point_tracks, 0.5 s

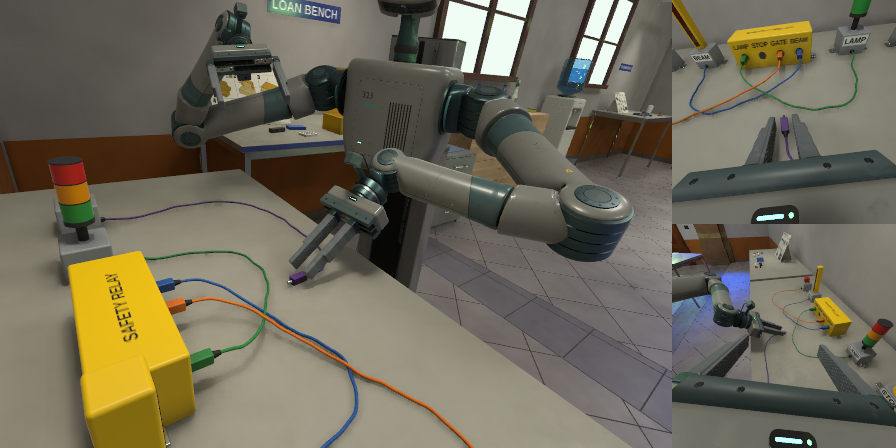R -174 -267 766, 31 82 -47, -94 19 -29, 128. L -58 75 644, -65 71 -29, -68 -37 63, 30. Camera 379, 9 -90 -43
0: (242.8, 63.9, 0.823)
1: (287.3, 95.2, 0.787)
2: (217.9, 101.4, 0.744)
10: (345.5, 217.6, 0.679)
11: (294.4, 258.4, 0.660)
12: (311.8, 270.7, 0.629)

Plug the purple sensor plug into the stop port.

0: (242.9, 63.9, 0.823)
1: (287.4, 95.1, 0.787)
2: (218.0, 101.3, 0.744)
10: (342.7, 223.7, 0.679)
11: (296.5, 268.1, 0.651)
12: (303.4, 273.2, 0.639)
